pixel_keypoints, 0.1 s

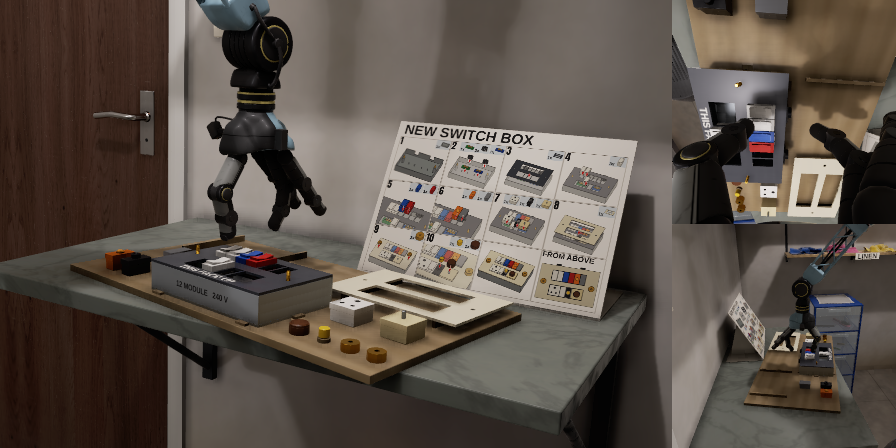R -132 -5 1287, -4 98 21, 66 -13 74, 76, tips 0 -53 177, 30 125 157, 0 46 178, -30 123 159. Camera 374, 4 -98 -20

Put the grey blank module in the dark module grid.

R390371524368486525410475521t500505499i500500500m500501500r500502499
